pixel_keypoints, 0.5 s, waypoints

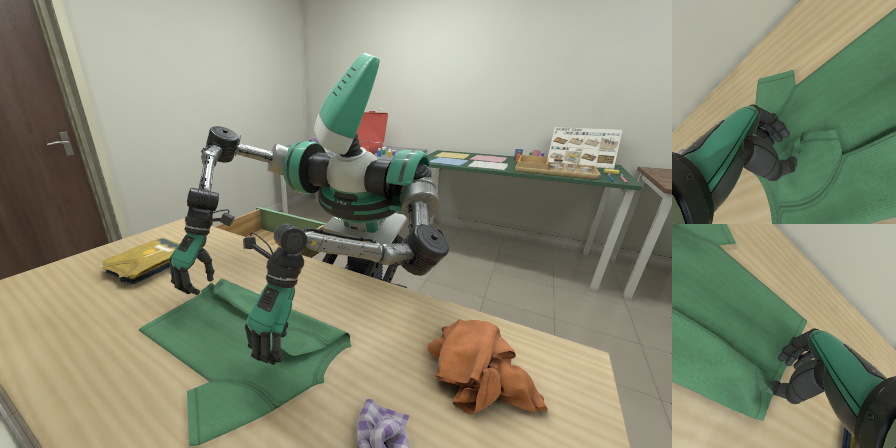R -353 157 818, 13 82 55, -51 53 -67, 33, tips 15 23 125, 21 71 126, 4 71 125, -13 72 122, -28 73 109. L -126 239 630, 14 82 56, 51 -54 66, 33, tips 15 -23 124, 21 -71 126, 4 -71 125, -13 -72 122, -28 -74 109. Base. Camera 1286, -1 -92 -38

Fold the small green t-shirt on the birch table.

R349481493366542468350552467t500500500i500500500m500500500r500500500l500500500 L420565466438633446416660423t500500500i500500500m500500500r500500500l500500500 B500500500
